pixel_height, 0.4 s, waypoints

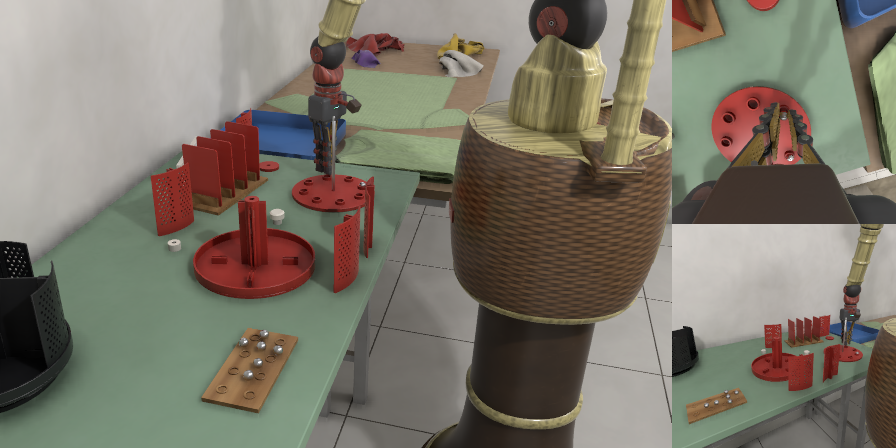R -15 650 1573, 0 100 0, 60 0 80, 14. Base. Camera 699, 0 46 89, 100 -1 0

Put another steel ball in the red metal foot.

R326167038500500500514 B500500500
